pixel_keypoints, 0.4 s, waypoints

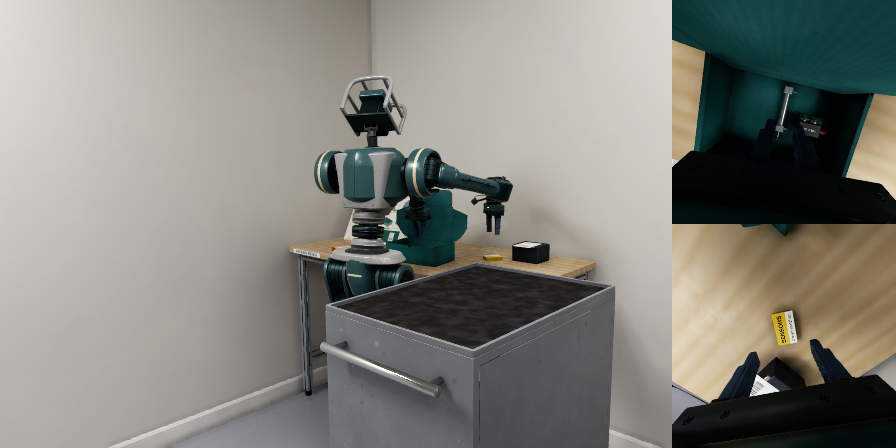R 700 30 2405, 3 99 14, -16 -14 98, 70. L 383 46 2449, 17 94 30, 75 8 -66, 26. Base. Camera 533, -3 -99 -14

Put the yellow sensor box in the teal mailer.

R655509508658551508651544508 L580476500587514500578513500 B500500500
